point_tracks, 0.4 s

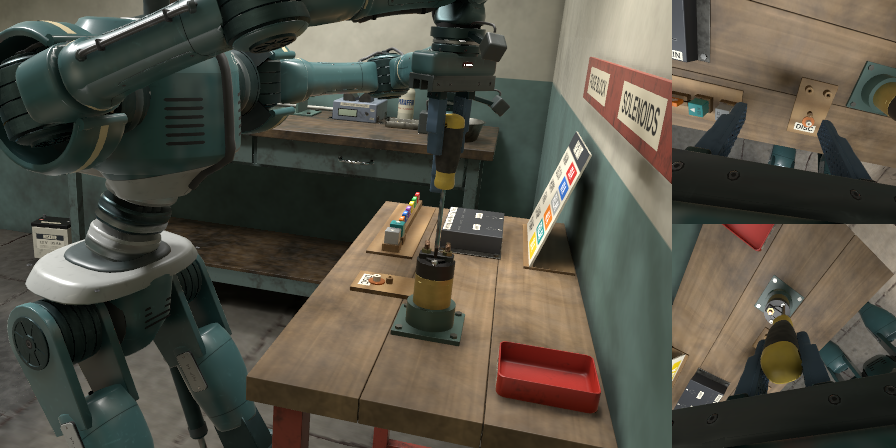R 148 -107 872, -5 95 30, -83 12 -54, 29. L 179 -77 1111, -6 95 31, -26 28 -92, 78. Base. Camera 428, 6 -95 -30
0: (454.8, 51.8, 0.836)
1: (458.2, 142.5, 0.885)
2: (431.3, 144.5, 0.859)
10: (447.1, 108.4, 1.074)
11: (435.6, 184.9, 1.066)
12: (441.8, 172.6, 1.156)
base: (0.000, 0.000, 0.000)

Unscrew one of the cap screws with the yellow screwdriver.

0: (456.8, 51.6, 0.835)
1: (454.0, 144.2, 0.868)
2: (439.4, 142.4, 0.875)
10: (447.0, 108.5, 1.074)
11: (435.5, 184.9, 1.066)
12: (441.8, 172.6, 1.156)
